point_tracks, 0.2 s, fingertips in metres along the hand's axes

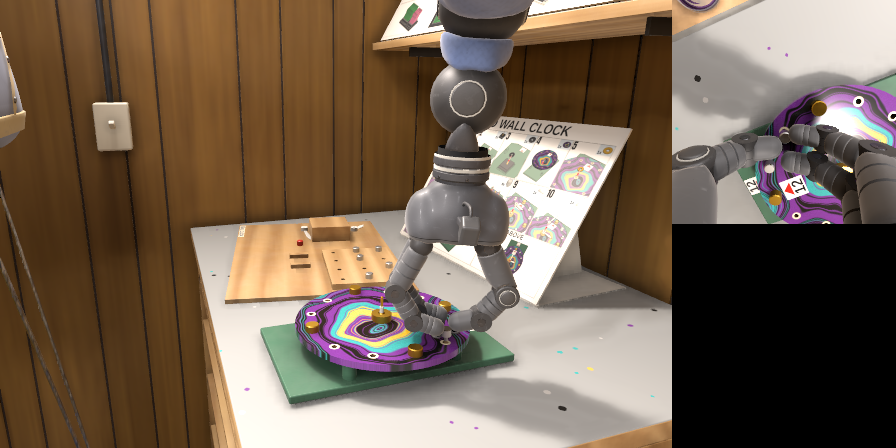R 129 122 613, -3 96 27, -99 -6 11, 2, tips 0 -14 159, 15 14 161, -15 8 159. Camera 337, 0 -96 -27
0: (454.2, 229.2, 0.580)
1: (454.5, 327.9, 0.612)
2: (435.3, 326.3, 0.614)
3 thumb: (0.000, -0.014, 0.159)
4 index: (0.015, 0.014, 0.161)
5 middle: (-0.015, 0.008, 0.159)

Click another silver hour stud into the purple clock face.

0: (454.3, 232.5, 0.580)
1: (453.8, 330.8, 0.612)
2: (436.3, 329.4, 0.615)
3 thumb: (0.000, -0.011, 0.157)
4 index: (0.015, 0.009, 0.158)
